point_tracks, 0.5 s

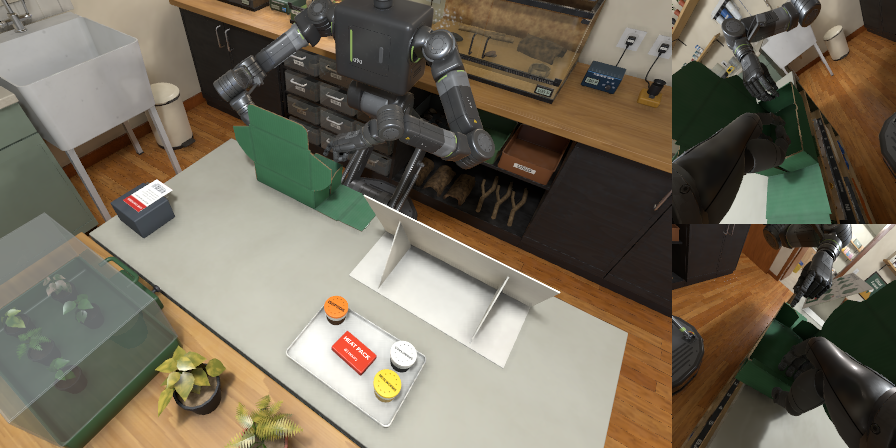R -209 -248 1262, 7 70 71, 83 36 -43, 26, tips 15 28 123, 21 70 125, 4 69 125, -12 69 122, -27 71 109. L 22 -185 1180, -14 64 75, 92 36 -13, 0, tips 32 -78 94, 29 -110 121, 5 -40 64, -10 -37 58, -22 -38 55. Base. Camera 1660, 1 -67 -75
0: (263.3, 113.4, 1.176)
1: (265.4, 144.7, 1.271)
2: (276.1, 148.6, 1.252)
3: (0.015, 0.028, 0.123)
4: (0.021, 0.070, 0.125)
5: (0.004, 0.069, 0.125)
6: (-0.012, 0.069, 0.122)
7: (-0.027, 0.071, 0.109)
10: (349.0, 129.3, 1.089)
11: (345.4, 163.0, 1.179)
12: (339.3, 160.8, 1.181)
13: (0.032, -0.078, 0.094)
14: (0.029, -0.110, 0.121)
15: (0.005, -0.040, 0.064)
16: (-0.010, -0.037, 0.058)
17: (-0.022, -0.038, 0.055)
base: (0.000, 0.000, 0.000)

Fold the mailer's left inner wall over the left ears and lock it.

0: (268.1, 111.2, 1.144)
1: (267.6, 142.4, 1.244)
2: (281.9, 148.5, 1.216)
3: (0.015, 0.017, 0.124)
4: (0.021, 0.077, 0.125)
5: (0.004, 0.077, 0.125)
6: (-0.012, 0.078, 0.122)
7: (-0.028, 0.080, 0.109)
10: (393.9, 142.2, 1.129)
11: (370.3, 168.3, 1.210)
12: (365.4, 164.4, 1.204)
16: (-0.010, -0.037, 0.059)
